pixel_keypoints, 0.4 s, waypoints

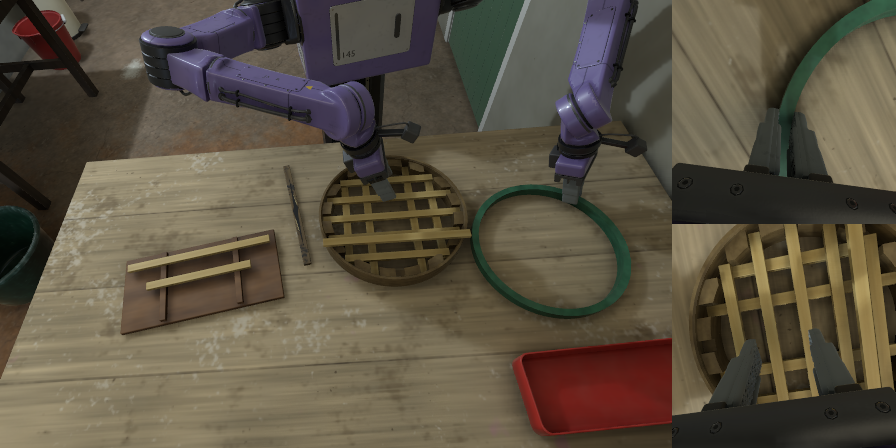R 101 -83 753, 42 46 78, 5 85 -53, 49. L 507 -64 799, 34 65 68, -59 71 -39, 13. Camera 702, -6 -52 -85

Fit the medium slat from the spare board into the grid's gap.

R508419337531454364534502358 L739390501732460504735451498
